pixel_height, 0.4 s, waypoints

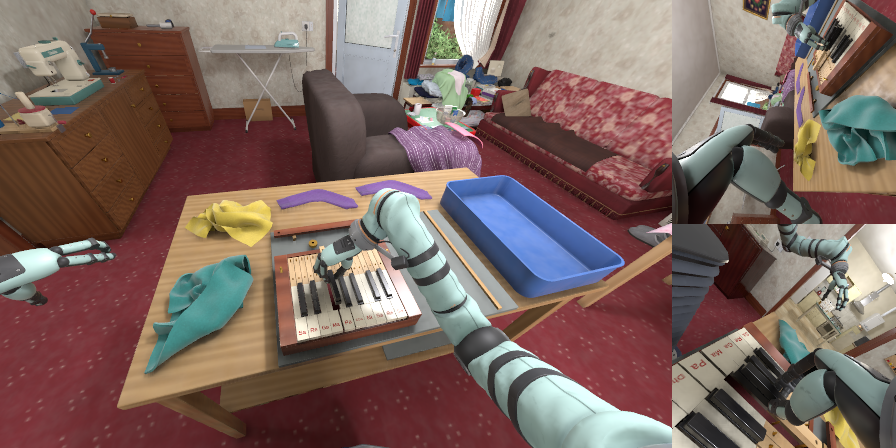R 6 445 302, -10 100 2, -98 -9 -20, 6, tips 11 28 104, 18 46 106, 5 48 105. L -397 334 218, -20 87 46, -64 24 -73, 81, tips 13 10 103, 18 -89 104, 3 -90 105. Base. Head -12 33. Camera 548, 3 69 73, 100 -4 0

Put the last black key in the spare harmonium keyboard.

R330278095500502500494t501509497i499494498m500497499 L074275214500500500500t500500500i500500500m500500500 E501500
